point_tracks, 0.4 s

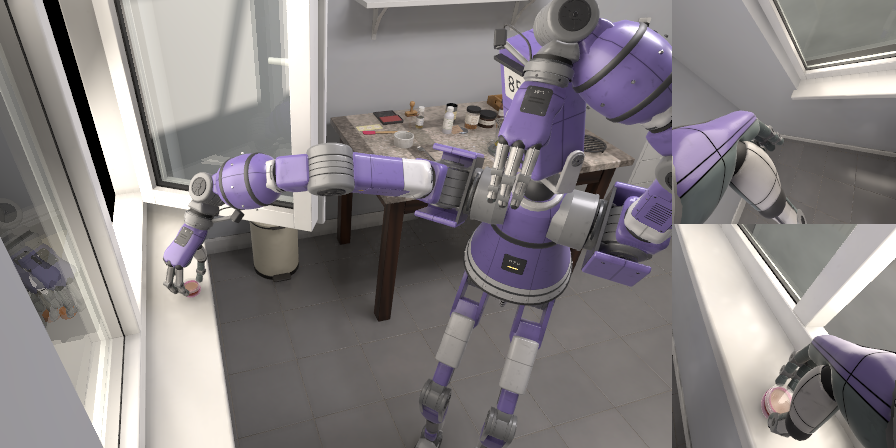R -331 136 1111, -3 81 59, -57 47 -68, 33, tips 15 24 124, 24 71 125, 5 73 124, -10 43 56. L 260 -77 741, 4 72 69, 46 -63 62, 96, tips 15 12 123, 21 -106 124, 4 -106 125, -13 -107 122. Camera 1783, 2 -81 -59
0: (182.2, 241.0, 1.040)
1: (199.1, 276.0, 1.129)
2: (181.2, 288.9, 1.093)
3: (0.015, 0.024, 0.124)
4: (0.024, 0.071, 0.125)
5: (0.005, 0.073, 0.124)
6: (-0.010, 0.043, 0.056)
10: (523.3, 102.8, 0.657)
11: (514.2, 152.4, 0.777)
12: (495.6, 195.4, 0.704)
13: (0.015, 0.012, 0.123)
14: (0.021, -0.106, 0.124)
15: (0.004, -0.106, 0.125)
16: (-0.013, -0.107, 0.122)

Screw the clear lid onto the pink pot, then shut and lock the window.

0: (182.8, 244.4, 1.044)
1: (199.8, 283.0, 1.121)
2: (182.7, 287.1, 1.109)
3: (0.019, 0.054, 0.114)
4: (0.022, 0.058, 0.122)
5: (0.005, 0.056, 0.119)
10: (522.2, 103.4, 0.657)
11: (513.3, 152.8, 0.776)
12: (494.6, 196.0, 0.704)
